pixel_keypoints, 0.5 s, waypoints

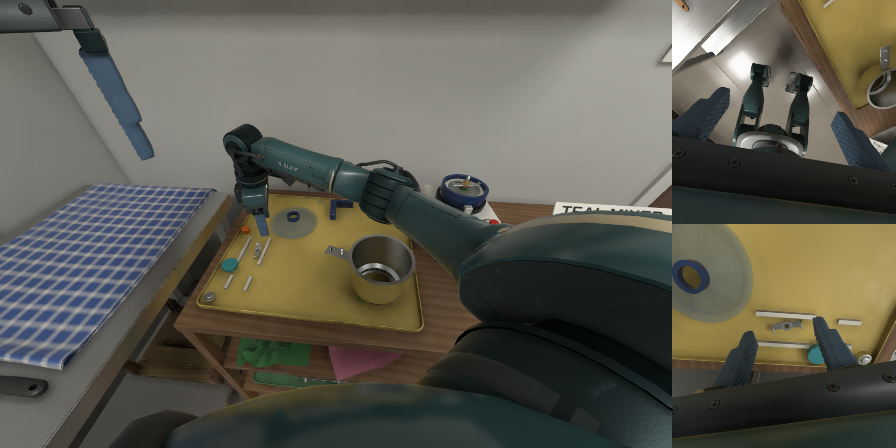R -182 -4 625, 0 75 66, 19 65 -74, 61. L -212 -45 176, 0 74 67, 82 -38 43, 110. Base. Head -35 42. Camera 1310, 0 -74 -67

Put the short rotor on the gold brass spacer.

R405470554419507547414539551 L075080495311373499104449498 B500500500
